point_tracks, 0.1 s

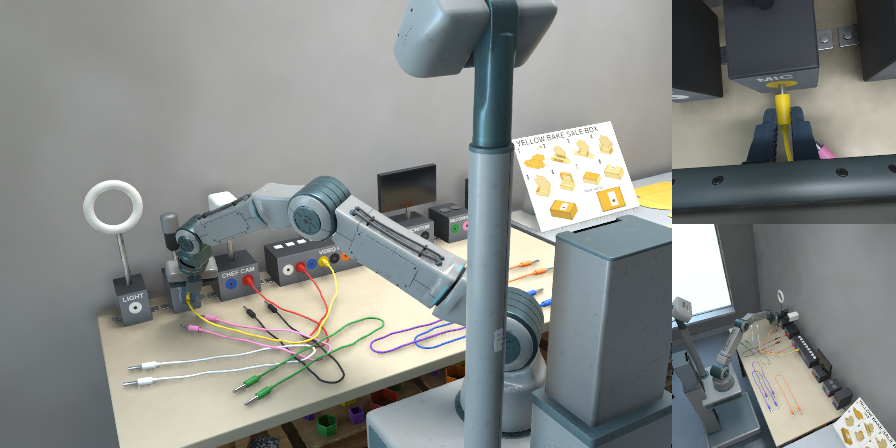R -359 179 1439, -25 70 67, 91 -7 41, 12. Base. Camera 703, -6 -93 -35
0: (191.4, 264.5, 1.359)
1: (180.3, 297.5, 1.432)
2: (193.8, 295.9, 1.446)
base: (0.000, 0.000, 0.000)

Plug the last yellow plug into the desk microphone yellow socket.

0: (190.1, 262.7, 1.373)
1: (181.2, 294.4, 1.450)
2: (189.5, 293.4, 1.459)
base: (0.000, 0.000, 0.001)
